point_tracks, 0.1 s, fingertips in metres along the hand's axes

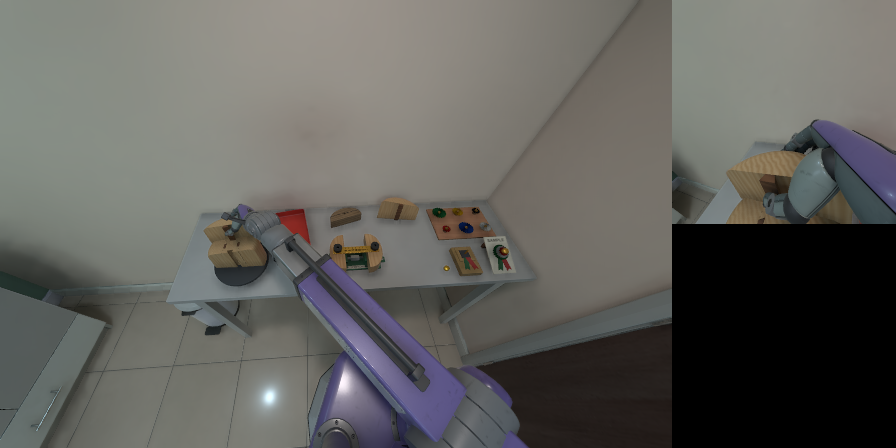R -356 2 756, -75 45 49, -7 -78 62, 48, tips 14 14 122, 21 76 123, 4 78 123, -13 77 119, -28 72 107. Base. Camera 789, 0 -61 -79
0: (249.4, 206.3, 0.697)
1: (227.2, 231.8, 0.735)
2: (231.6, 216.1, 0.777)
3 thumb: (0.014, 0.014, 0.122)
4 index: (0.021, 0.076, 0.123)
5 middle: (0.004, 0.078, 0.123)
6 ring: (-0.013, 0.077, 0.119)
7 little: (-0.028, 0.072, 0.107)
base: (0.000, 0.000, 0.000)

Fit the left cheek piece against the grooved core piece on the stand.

0: (250.7, 209.6, 0.711)
1: (229.4, 232.9, 0.753)
2: (232.6, 220.7, 0.786)
3 thumb: (0.015, 0.043, 0.114)
4 index: (0.021, 0.057, 0.120)
5 middle: (0.004, 0.067, 0.120)
6 ring: (-0.012, 0.073, 0.119)
7 little: (-0.027, 0.071, 0.107)
